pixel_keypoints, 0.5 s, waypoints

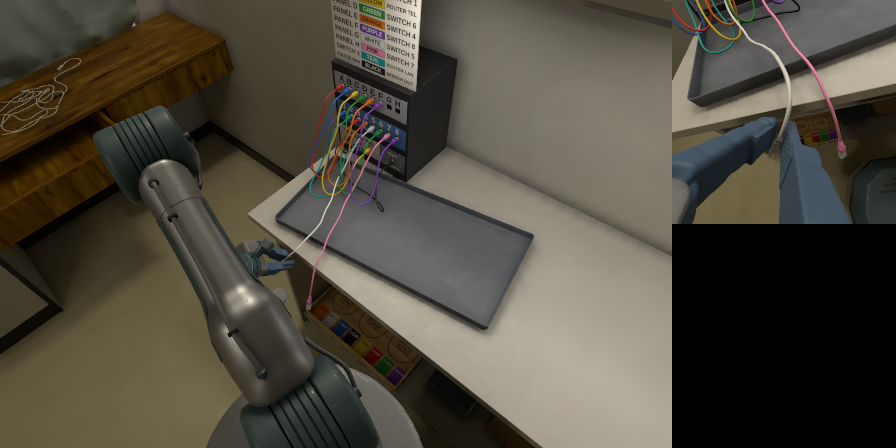R -128 101 1120, 54 1 84, 42 86 -28, 10. Base. Camera 1681, -9 -63 -77

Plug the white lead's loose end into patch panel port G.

R414520461451520453450532460 B500500500
